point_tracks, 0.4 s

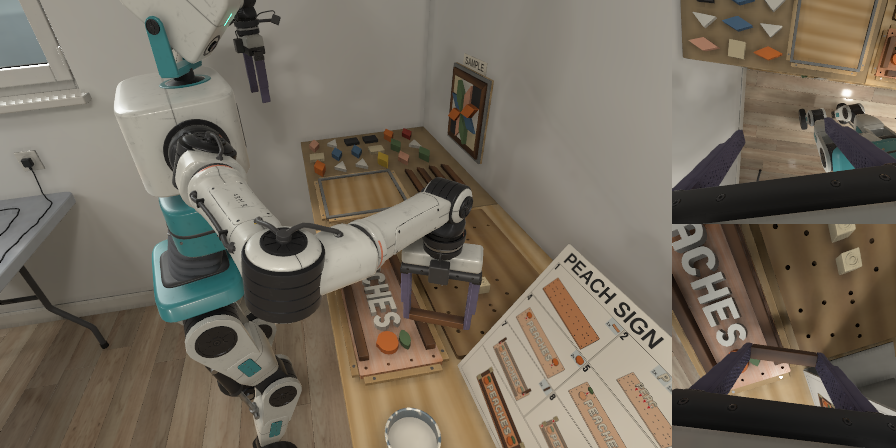R 193 176 735, 9 82 56, 94 11 -31, 101. L -236 -406 1183, 8 82 56, 41 49 -77, 128. Base. Camera 635, -8 -82 -56
0: (439.6, 267.2, 0.667)
1: (404.1, 308.7, 0.753)
2: (468.5, 320.6, 0.716)
10: (251.0, 50.3, 1.115)
11: (265.3, 97.6, 1.126)
12: (252.9, 87.0, 1.240)
base: (0.000, 0.000, 0.000)

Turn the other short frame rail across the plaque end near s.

0: (406.9, 290.1, 0.633)
1: (375.6, 340.9, 0.699)
2: (434.2, 333.8, 0.702)
10: (250.9, 50.3, 1.115)
11: (265.3, 97.6, 1.126)
12: (252.9, 86.9, 1.240)
